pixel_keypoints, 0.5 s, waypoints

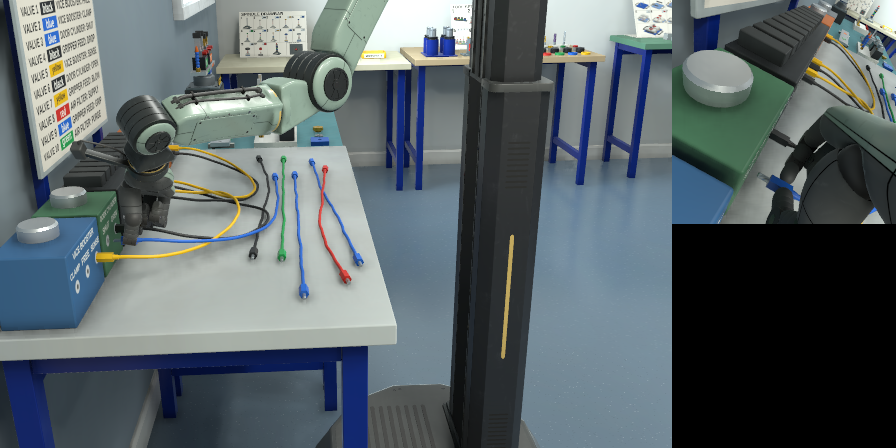R -350 33 1246, -18 95 27, -6 -28 96, 0, tips 23 41 129, 24 67 131, 8 54 75, -14 52 67. Base. Camera 1357, -1 -94 -35

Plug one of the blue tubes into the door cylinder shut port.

R302427500293528502295525498t501509495i502490494m500501499r500500499 B500500500
